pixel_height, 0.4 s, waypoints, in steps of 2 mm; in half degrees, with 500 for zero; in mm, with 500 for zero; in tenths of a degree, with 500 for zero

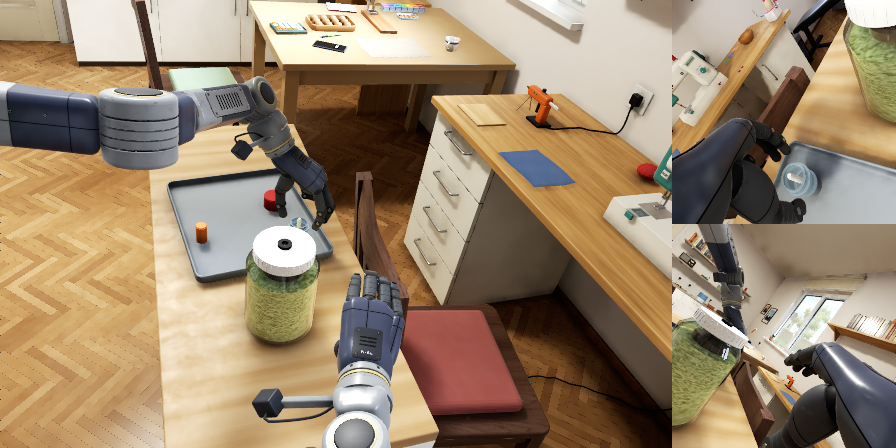R 94 557 497, 8 68 73, 7 -73 68, 96, tips 15 -12 123, 21 106 124, 4 106 125, -13 107 122, -28 104 102. L 8 627 812, 0 100 0, -96 0 29, 53, tips 15 -13 124, 24 -81 125, 6 -81 125, -10 -40 66, -22 -39 60. Base. Camera 1581, 8 62 78, 99 -12 0

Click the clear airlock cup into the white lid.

R353320512 L298226465500500500501t500500500i500500500m500500500r500500500l500500500
